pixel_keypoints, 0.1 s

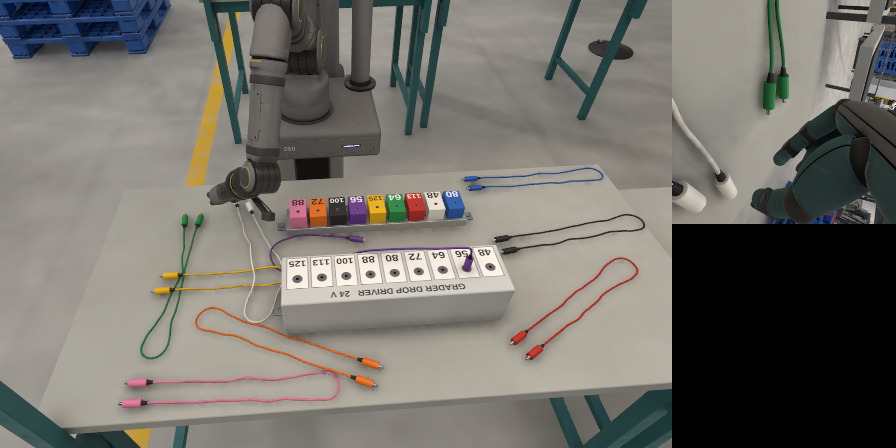R -247 -62 1021, -2 -3 100, -98 19 -1, 15, tips 12 20 105, 13 58 105, 6 37 62. Base. Camera 748, -1 -69 -72

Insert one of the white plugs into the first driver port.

R382457510401458509390461509t501504500i500497500m500500500 B500500500
